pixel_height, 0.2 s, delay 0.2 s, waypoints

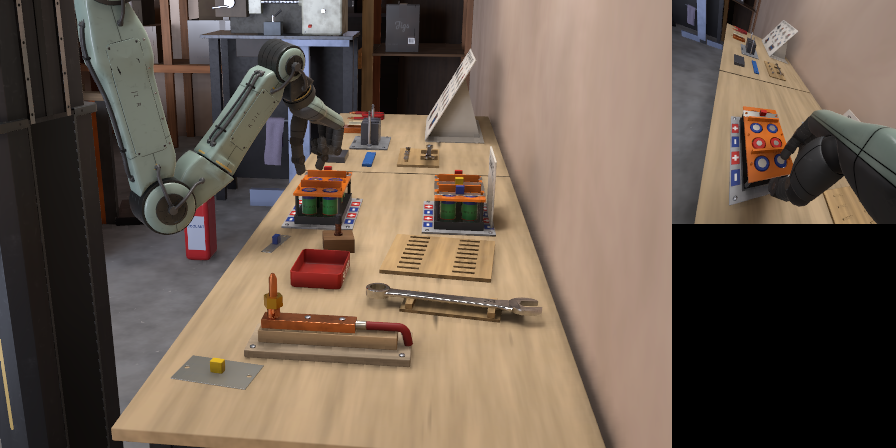R -53 373 1575, -10 99 9, 70 1 72, 19, tips 20 29 149, 20 83 150, 8 52 90, -14 48 80. Base. Camera 513, 0 31 95, 100 0 0

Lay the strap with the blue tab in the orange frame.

R299179116501481502499t500499500i500499500m500500500r500500499 B500500500
